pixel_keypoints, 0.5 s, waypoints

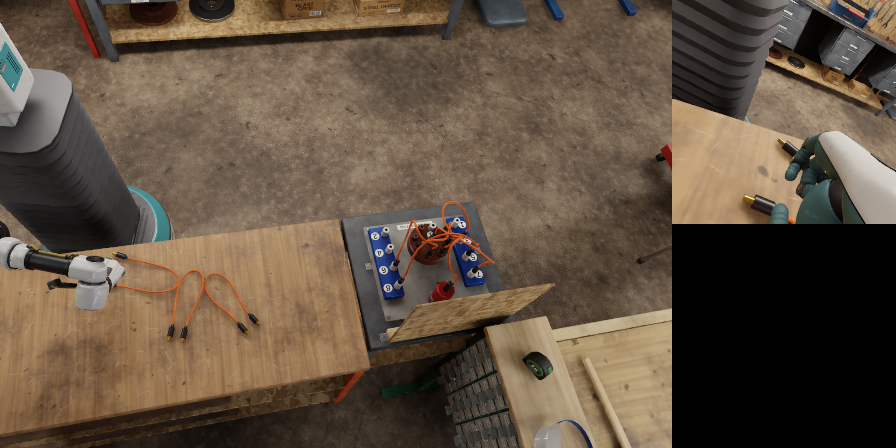R -694 169 1503, -29 42 86, 8 -88 46, 14, tips 17 27 106, 17 68 108, 7 43 74, -10 40 66, -22 39 59. Base. Camera 2387, 10 -45 -89

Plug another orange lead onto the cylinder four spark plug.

R272575534274604531278584533t500499500i500501499m500500500r500500500l500500500 B500500500
